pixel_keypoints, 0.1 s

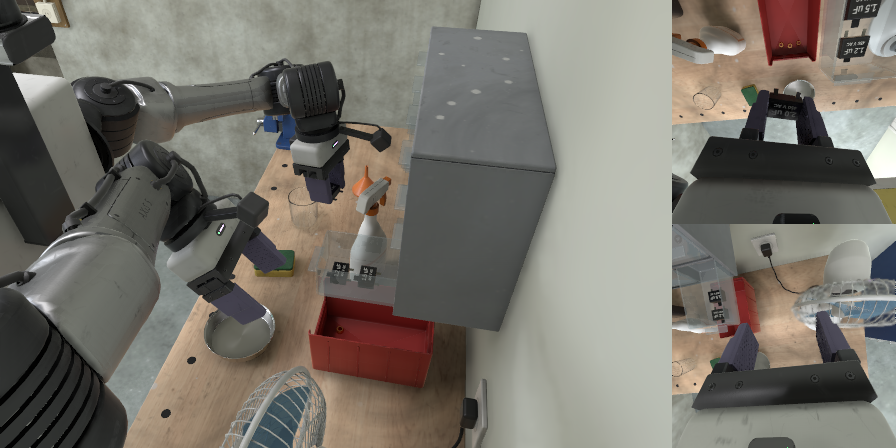R -92 73 598, 63 66 41, -20 65 -74, 72. L -15 -61 834, 13 78 61, -45 59 -66, 36. Camera 908, 0 -75 -67

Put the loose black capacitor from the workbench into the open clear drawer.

R348491500 L482371441489482450498457446
